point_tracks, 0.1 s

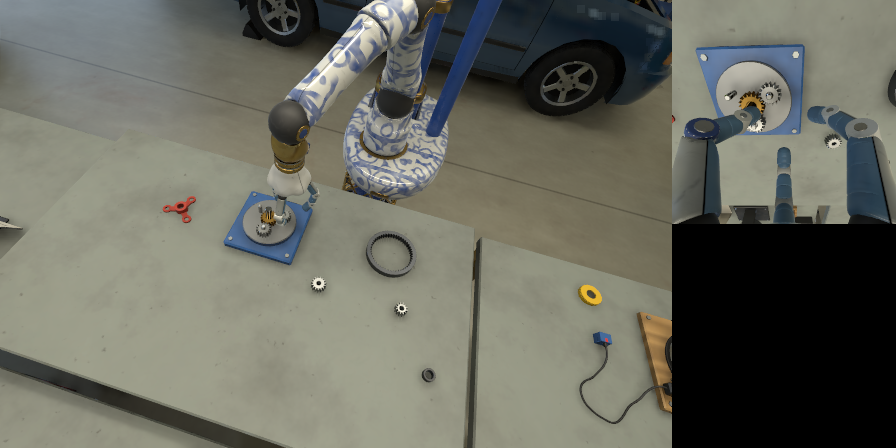R -111 -39 803, -12 55 83, 67 66 -34, 61, tips 0 -39 147, 33 19 147, -33 19 146. Base. Camera 774, 11 -56 -82
0: (288.4, 172.4, 0.704)
1: (277.7, 195.8, 0.817)
2: (299.2, 217.7, 0.789)
3: (0.000, -0.039, 0.147)
4: (0.033, 0.019, 0.147)
5: (-0.033, 0.019, 0.146)
base: (0.000, 0.000, 0.000)

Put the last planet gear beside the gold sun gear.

0: (297.5, 192.7, 0.696)
1: (285.4, 213.8, 0.809)
2: (308.2, 236.4, 0.781)
4: (0.034, 0.020, 0.147)
5: (-0.034, 0.019, 0.146)
